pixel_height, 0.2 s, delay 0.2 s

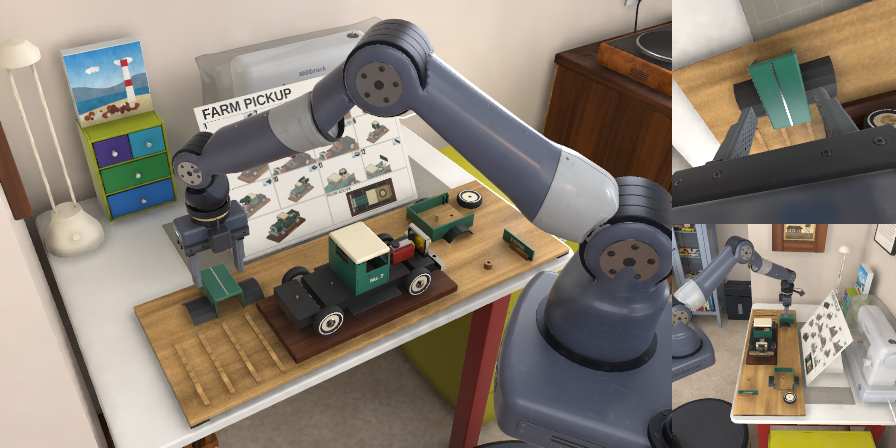R -204 740 825, 0 100 0, 86 0 51, 66. Camera 822, 0 61 79, 100 0 0

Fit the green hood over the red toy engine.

R218272077500500500500
